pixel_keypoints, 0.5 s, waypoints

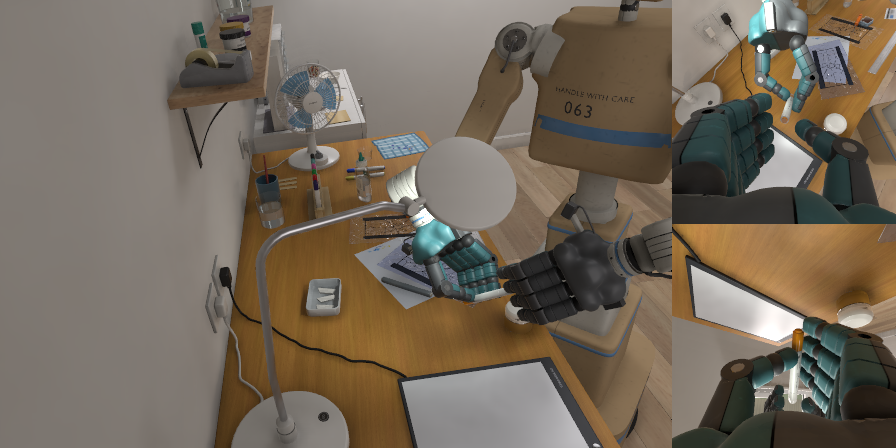R 276 155 1053, 46 89 -8, 78 -36 51, 5, tips 0 6 168, 43 37 185, 14 37 185, -14 37 185, -43 37 185. L 359 118 941, -52 33 78, 74 -28 61, 32, tips 0 30 180, 43 -27 183, 14 -27 183, -14 -27 183, -43 -27 183. Camera 882, -11 -83 -54

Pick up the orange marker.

R602533500626611502632605499t500502500i500497499m500498500r500498500l500498500 L720574550674591543661603549t500494499i500502500m500502500r500502500l500502500
